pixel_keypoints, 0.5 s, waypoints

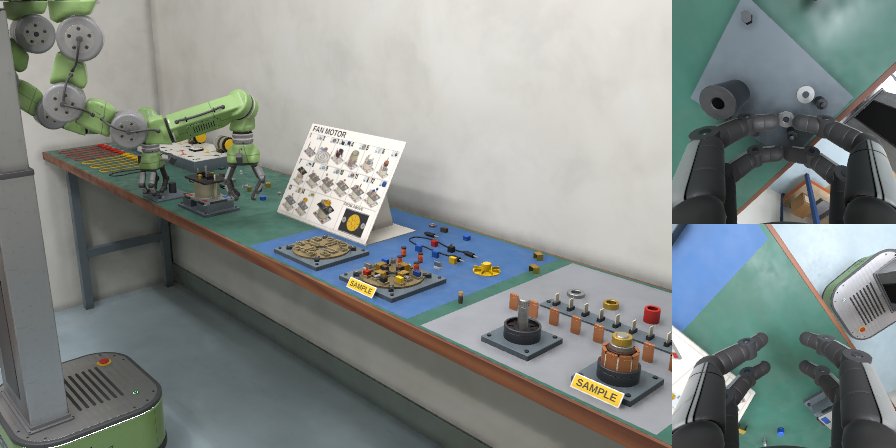R -260 -86 2035, 1 95 30, -100 1 -1, 34, tips 19 -25 147, 18 25 147, -18 25 147, -18 -25 147. L -619 -102 2426, 2 95 30, -24 30 -92, 12, tips 18 15 131, 18 -12 130, -18 -7 129, -18 7 128. Base. Camera 641, -2 -95 -30

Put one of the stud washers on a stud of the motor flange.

R407393500420454500398454500t500500500i500499500m500500501r500500500 L315384494318437496320435492t500496498i500505497m500501500r500499499 B500500500
